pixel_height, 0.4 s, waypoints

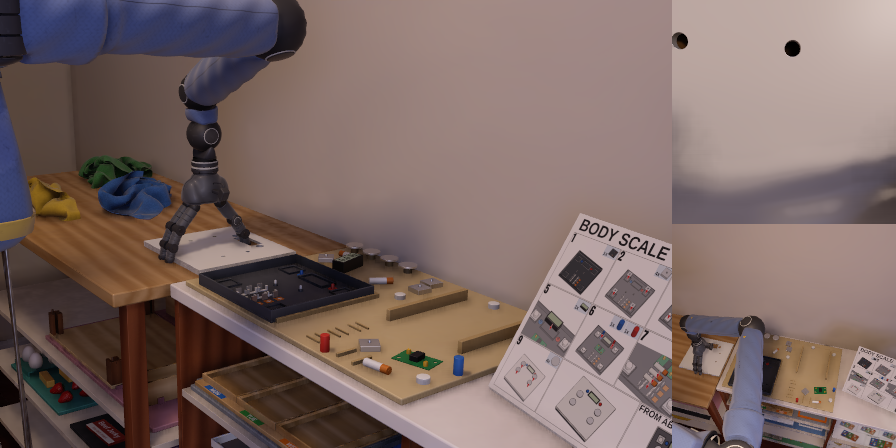R -284 575 1924, 0 100 0, -79 0 -61, 152, tips 0 -102 170, 15 101 172, -15 101 172. Base. Camera 588, 0 26 97, 100 -2 0

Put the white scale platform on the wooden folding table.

R206248012500500500500t500496497i500505496m500505496 B500500500
